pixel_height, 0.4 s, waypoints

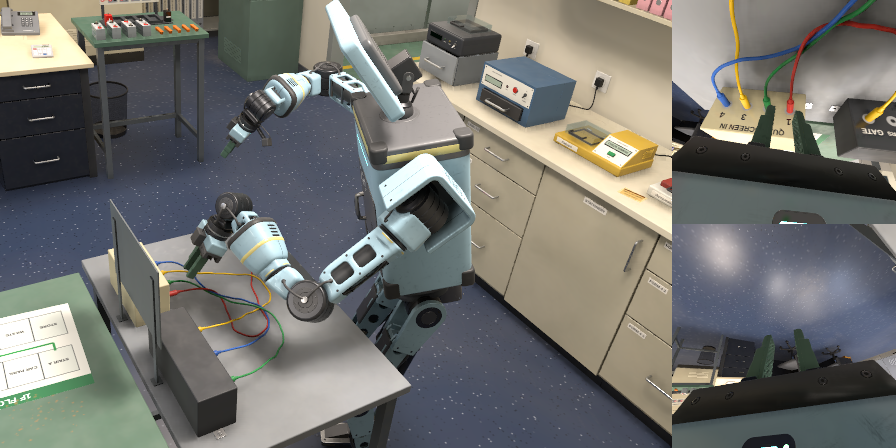R -231 1019 1926, -48 86 16, -28 2 -96, 29. L -254 1089 1397, -49 85 -18, 36 1 -93, 26. Base. Camera 1196, 6 54 84, 99 -11 0

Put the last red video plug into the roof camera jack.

R226150177 L206262105500551500500 B500500500
